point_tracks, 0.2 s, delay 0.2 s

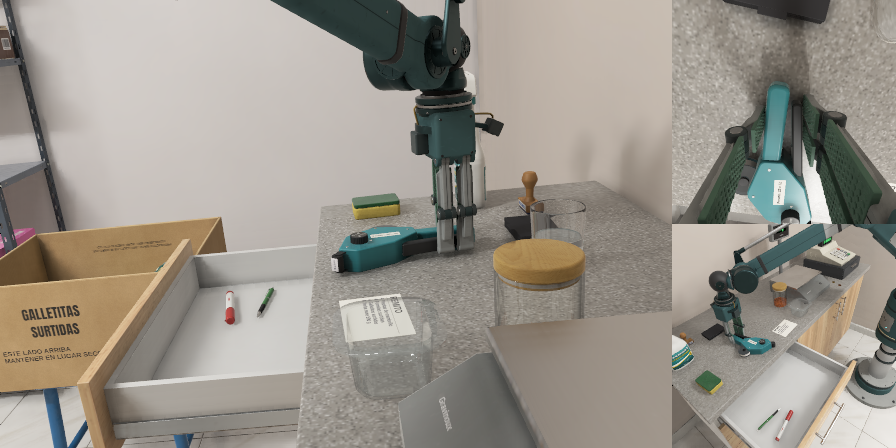R 193 14 1051, 10 95 30, 16 28 -95, 50. Camera 1287, -10 -95 -30
0: (445.2, 162.3, 1.015)
1: (441.5, 225.4, 1.084)
2: (455.2, 237.4, 1.018)

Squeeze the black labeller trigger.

0: (445.3, 162.7, 1.015)
1: (442.6, 226.5, 1.079)
2: (454.3, 236.9, 1.023)
